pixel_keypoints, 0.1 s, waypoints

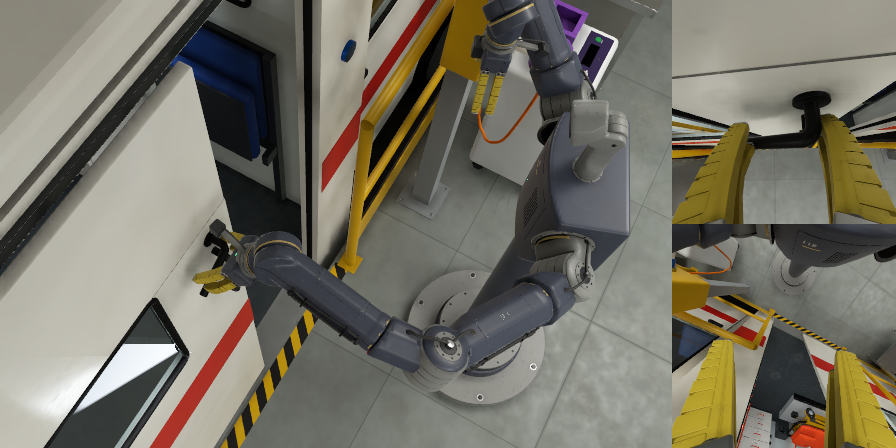R 320 -301 1598, -3 42 91, -14 90 -42, 110. L -252 81 1540, -61 7 79, 46 -78 42, 81. Camera 2810, 3 -42 -91

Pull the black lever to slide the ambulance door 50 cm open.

R656241500 L411544470397507474365582470
